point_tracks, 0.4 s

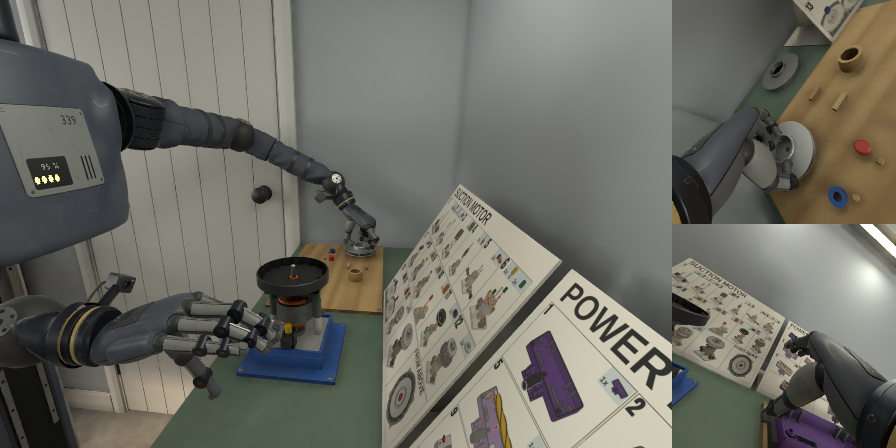R -108 151 369, 77 60 19, 63 -71 -32, 96, tips 15 -12 123, 21 106 124, 4 106 125, -13 107 122, -28 104 102. L 76 77 1023, 2 96 28, -84 -14 52, 24, tips 16 -20 106, 17 -74 107, 7 -43 71, -10 -40 63, -21 -39 57. Base. Camera 372, -1 -96 -28
0: (142.3, 298.1, 0.346)
1: (211.1, 387.5, 0.387)
2: (267.5, 327.1, 0.350)
3: (0.015, -0.012, 0.123)
4: (0.021, 0.106, 0.124)
5: (0.004, 0.106, 0.125)
6: (-0.013, 0.107, 0.122)
7: (-0.028, 0.104, 0.102)
10: (359.8, 210.1, 0.989)
11: (353.4, 246.7, 1.034)
12: (366.1, 249.2, 1.011)
13: (0.016, -0.020, 0.106)
14: (0.017, -0.074, 0.107)
15: (0.007, -0.043, 0.071)
16: (-0.010, -0.040, 0.063)
17: (-0.021, -0.039, 0.057)
base: (0.000, 0.000, 0.000)

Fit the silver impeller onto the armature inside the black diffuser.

0: (142.5, 298.0, 0.346)
1: (211.1, 387.5, 0.387)
2: (267.6, 327.1, 0.350)
10: (359.9, 208.9, 0.988)
11: (355.5, 245.9, 1.029)
12: (363.9, 247.6, 1.014)
13: (0.017, -0.025, 0.105)
14: (0.017, -0.068, 0.106)
15: (0.006, -0.043, 0.066)
16: (-0.010, -0.041, 0.058)
17: (-0.021, -0.040, 0.053)
